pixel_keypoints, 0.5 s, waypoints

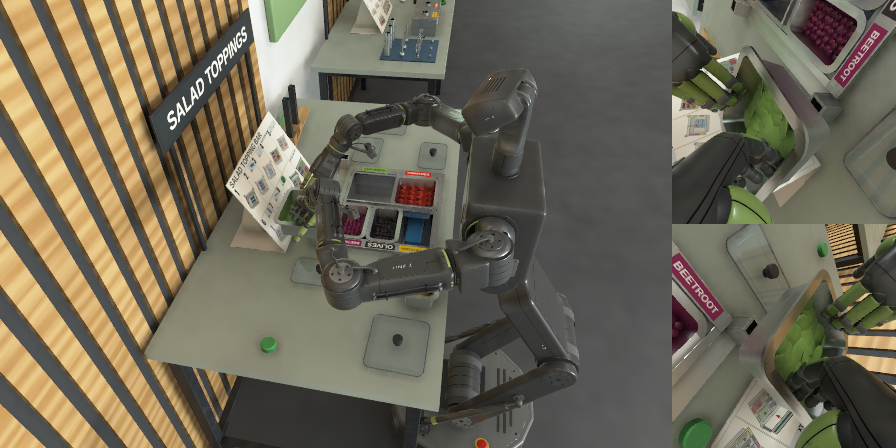R -59 -130 1630, -39 33 86, -34 81 -47, 81, tips 15 -1 124, 21 96 125, 4 95 125, -12 95 122, -28 96 107. L -106 19 1471, -51 74 44, -7 47 -88, 81, tips 15 1 125, 21 -95 125, 4 -95 125, -13 -95 121, -27 -93 108. Base. Camera 2019, -5 -73 -68

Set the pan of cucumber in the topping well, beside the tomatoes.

R494414503485421501475452506t500500500i499479500m500486499r500500500l500500500 L481465497458523500462502491t500500500i499519501m499515499r500500500l499497498 B489488500
